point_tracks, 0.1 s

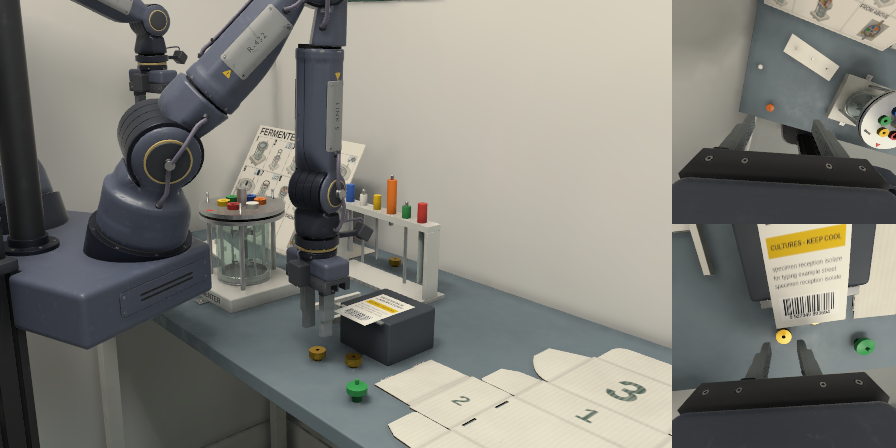R -31 162 1140, -1 96 27, 60 22 -77, 36. L -400 -220 1568, 0 96 28, 80 17 -58, 82. Base. Camera 1290, 0 -96 -27
0: (316.1, 252.8, 1.107)
1: (306.0, 317.7, 1.161)
2: (326.3, 329.3, 1.118)
10: (151.6, 68.9, 1.535)
11: (170.5, 126.1, 1.539)
12: (140.6, 122.0, 1.597)
base: (0.000, 0.000, 0.000)

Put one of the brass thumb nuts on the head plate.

0: (316.7, 268.0, 1.115)
1: (306.6, 331.7, 1.169)
2: (326.8, 343.8, 1.126)
10: (151.7, 68.9, 1.535)
11: (170.6, 126.1, 1.539)
12: (140.7, 122.1, 1.598)
